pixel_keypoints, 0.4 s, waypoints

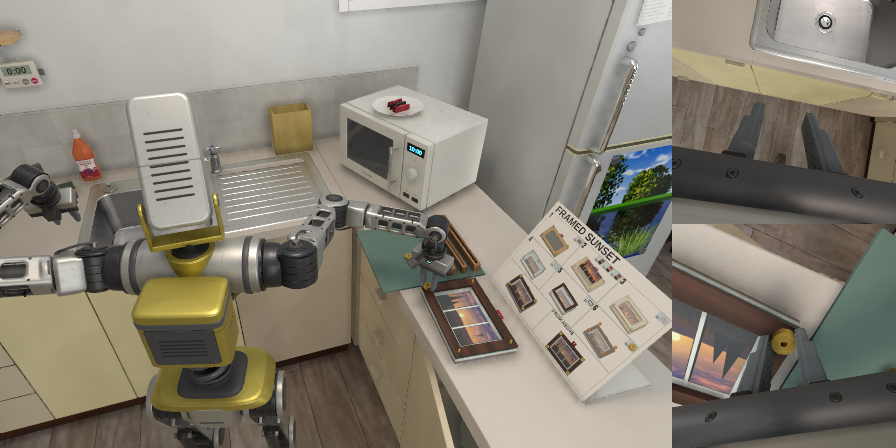R 275 179 1342, 1 79 61, -78 -37 50, 24. L -736 -16 1231, -13 41 90, 96 -18 22, 40. Base. Camera 1007, -1 -80 -60

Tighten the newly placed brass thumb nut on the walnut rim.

R595544501591595499590582503 L213460500 B500500500
